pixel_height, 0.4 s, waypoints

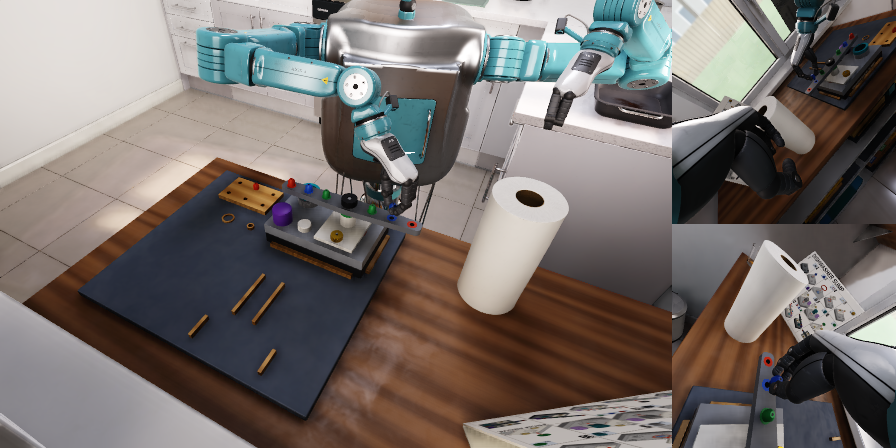R 121 480 571, 0 100 0, 59 0 -81, 7, tips 15 35 125, 24 58 125, 6 56 126. L 427 370 683, 0 100 0, 62 0 79, 12, tips 17 -27 106, 18 -66 108, 7 -43 74. Base. Camera 650, 2 68 73, 100 -2 0

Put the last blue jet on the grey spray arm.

R391208160500500500493t499508498i499496499m499496498 L550125280500500500501t500500500i501500500m500500500 B500500500
